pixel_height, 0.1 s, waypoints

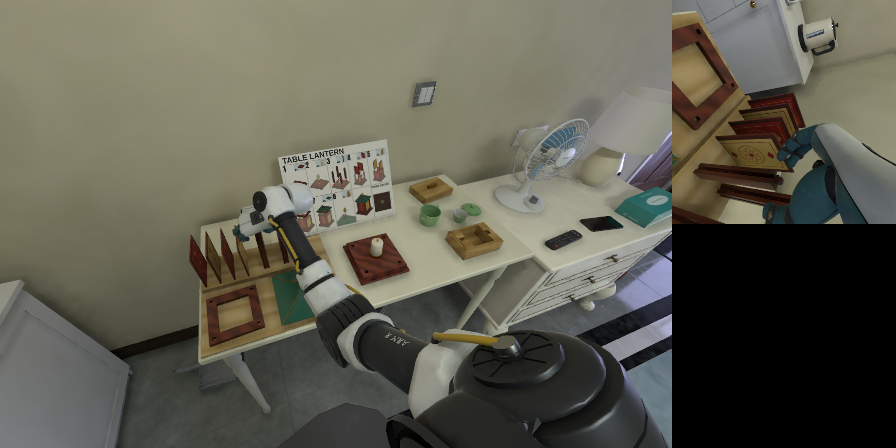R -229 567 561, -18 83 52, -95 0 -32, 50, tips 15 14 124, 24 79 125, 6 80 125, -10 40 66, -21 39 59. Base. Head -34 43. Camera 752, 0 69 73, 100 0 0

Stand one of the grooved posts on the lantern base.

R257236170500500500501t500499500i500500500m500501500r500500500l500500500 B500500501 E503500
